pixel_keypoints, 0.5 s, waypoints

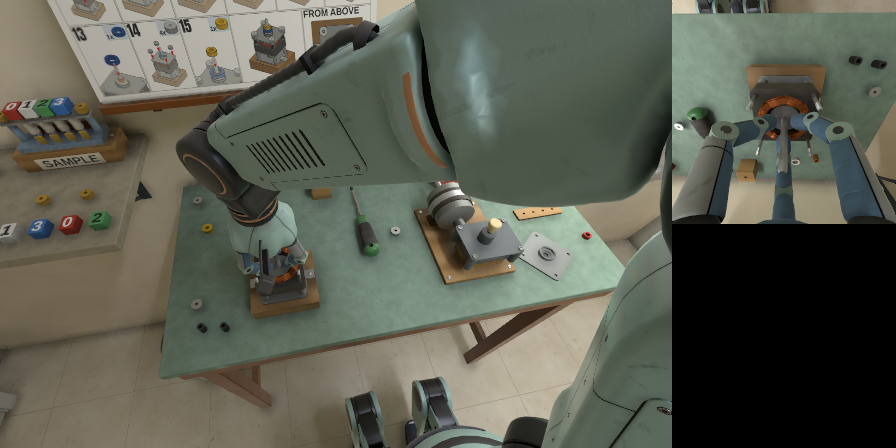R -101 58 520, 1 52 85, -94 -27 18, 20, tips 0 -18 146, 16 8 147, -16 9 147. Base. Camera 571, 0 -59 -81

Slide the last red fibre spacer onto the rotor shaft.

R423438368454519394428506397t500497500i502502500m498502499
